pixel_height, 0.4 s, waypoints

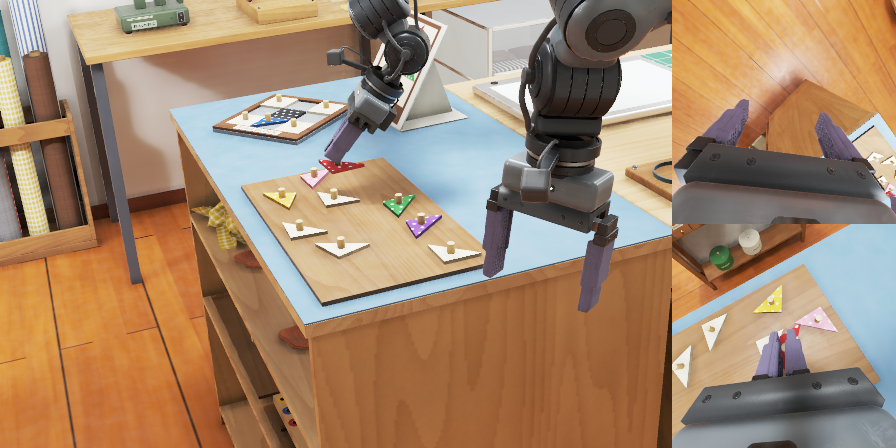R -43 569 1467, -61 79 2, 1 -2 100, 10. L 172 474 831, -13 99 -2, -79 -9 61, 94. Base. Camera 653, -3 43 90, 100 7 0

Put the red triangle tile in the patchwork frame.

R320121084504477499490 L540278179500500500500 B500500500
